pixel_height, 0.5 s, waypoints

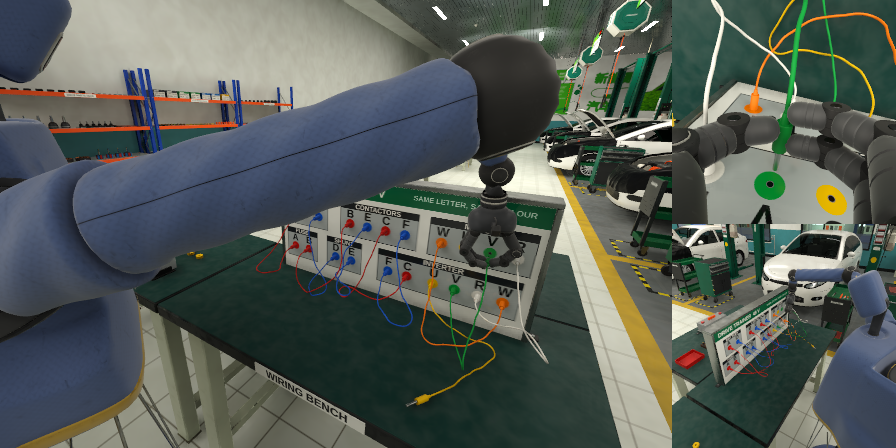R 420 385 742, 13 99 7, -92 10 38, 5, tips 0 -15 159, 15 12 160, -15 12 161. Base. Camera 642, 0 34 94, 100 -1 0

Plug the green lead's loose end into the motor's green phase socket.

R487260258499502500495t500514491i500490494m500486493 B500500500
